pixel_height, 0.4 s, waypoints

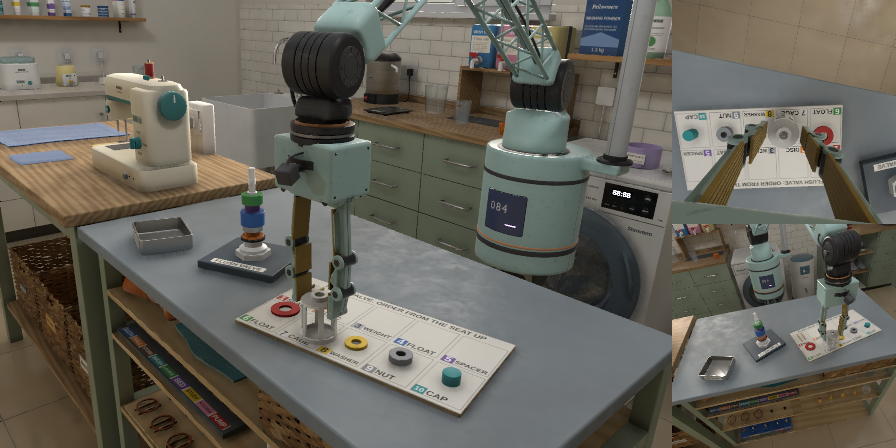R -15 395 800, 0 100 0, -70 0 71, 67. Camera 477, 1 33 94, 100 -3 0

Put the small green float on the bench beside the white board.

R312241156500500500491
